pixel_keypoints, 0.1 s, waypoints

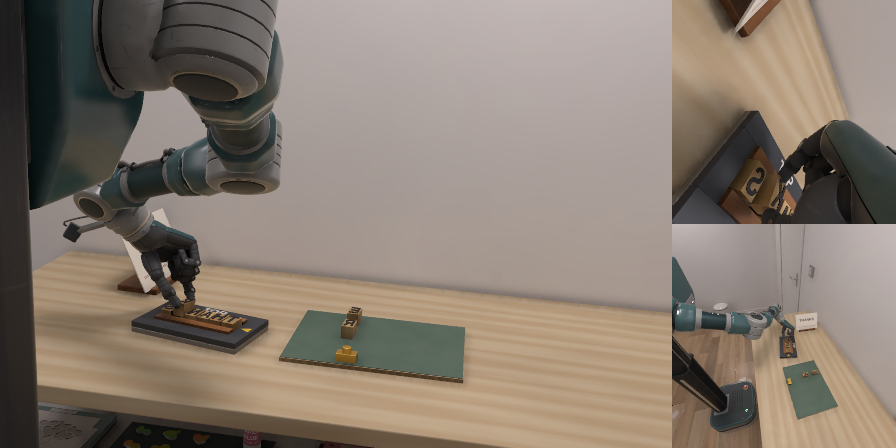R -255 124 1320, 41 91 -8, 37 -9 92, 16, tips 15 26 124, 16 68 125, 7 45 63, -10 42 56, -22 42 51. Base. Camera 1363, 5 -97 -25

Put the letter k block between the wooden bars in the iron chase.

R315518493343617505350611495t501509497i501490498m500500500r500499501l500500500 B500500500
